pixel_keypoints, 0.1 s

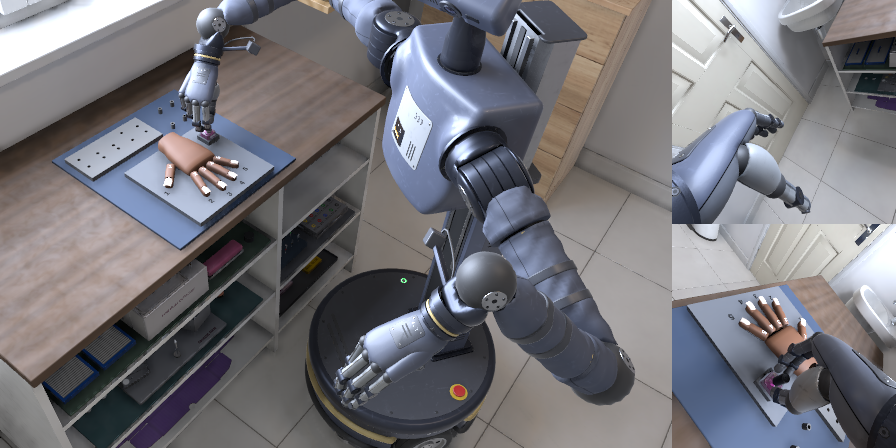R -301 -237 1517, -8 69 72, -23 69 -68, 18, tips 15 30 125, 24 63 125, 7 64 126, -10 40 66, -21 39 59. L 63 211 912, -8 68 73, 95 -17 27, 96, tips 15 12 123, 21 -106 124, 4 -106 125, -13 -107 122, -28 -104 102. Base. Camera 1032, 8 -68 -73

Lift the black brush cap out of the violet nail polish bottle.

R368284499376343497368353502t500500500i500500500m500500500r500500499l500500500 L556650500 B500500500
